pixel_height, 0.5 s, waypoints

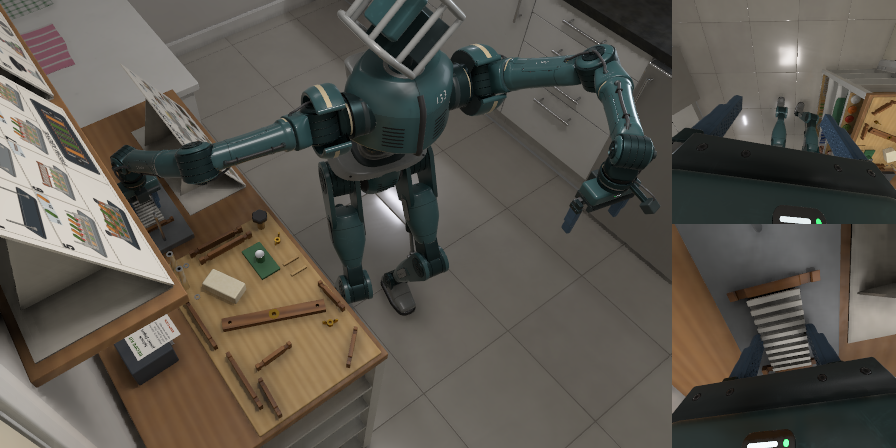R -540 1355 1034, 0 100 0, 82 0 57, 59. L 554 1012 751, 0 100 0, -93 0 -37, 110. Base. Camera 1403, 1 81 59, 100 -1 0

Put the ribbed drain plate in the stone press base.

R146210037500500500490 B500500500
